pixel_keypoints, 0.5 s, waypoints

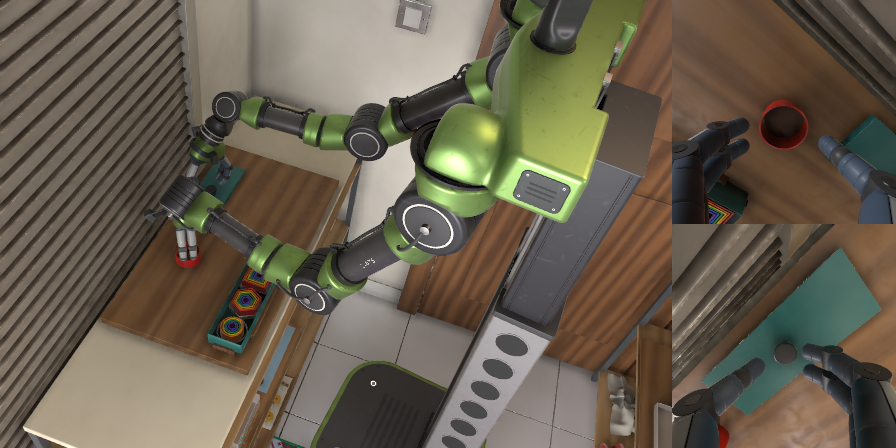R -328 -111 1706, -8 64 76, 83 -38 41, 36, tips 0 -27 145, 12 26 146, -12 26 146. L -357 42 1563, -10 66 74, -25 -74 63, 69, tips 0 43 145, 12 -42 147, -12 -42 147. Base. Camera 2162, 11 -65 -75

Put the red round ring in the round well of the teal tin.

R371385500364441500384429500t500500500i500500500m500501500 L348482510350513508354552511t500498500i500502500m500502500 B500500500
